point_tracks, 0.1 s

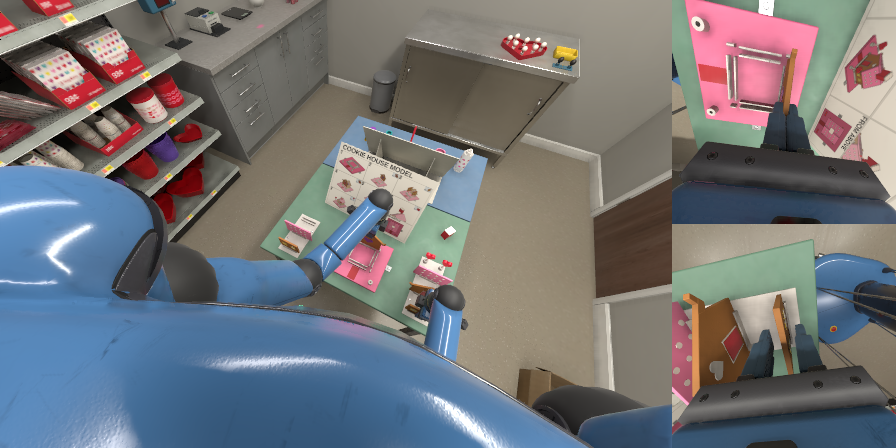R 306 313 804, 0 49 87, -47 77 -43, 31. L 136 37 877, 0 48 88, 47 -77 42, 6. Base. Camera 913, 0 -49 -87
0: (433.1, 304.4, 0.699)
1: (422.5, 303.6, 0.815)
2: (418.1, 316.9, 0.792)
10: (374.3, 217.0, 0.772)
11: (371.0, 229.9, 0.882)
12: (368.3, 235.1, 0.871)
base: (0.000, 0.000, 0.000)

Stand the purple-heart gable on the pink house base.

0: (433.1, 304.4, 0.699)
1: (422.5, 303.5, 0.815)
2: (418.1, 316.9, 0.793)
10: (374.3, 217.4, 0.774)
11: (370.7, 230.7, 0.884)
12: (368.6, 234.8, 0.875)
